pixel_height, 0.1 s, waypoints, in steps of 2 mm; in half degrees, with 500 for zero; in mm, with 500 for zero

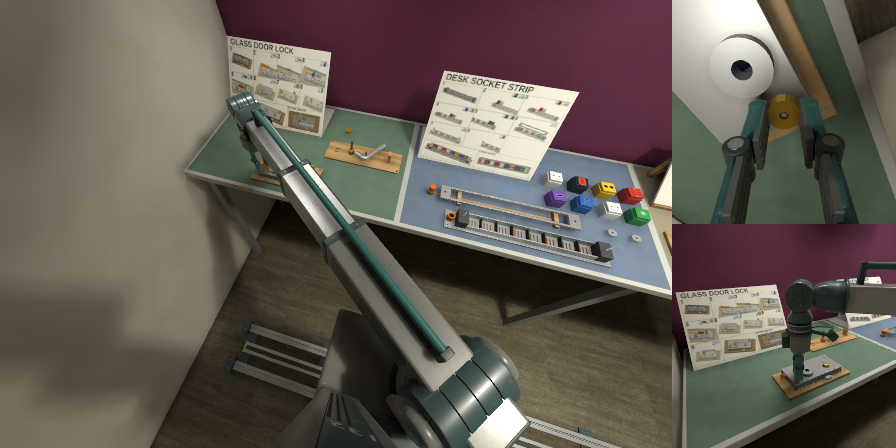R -266 697 656, 0 100 0, -67 0 -74, 22. Camera 1642, 0 86 50, 100 0 0

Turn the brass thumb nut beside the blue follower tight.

R261163473500494500510
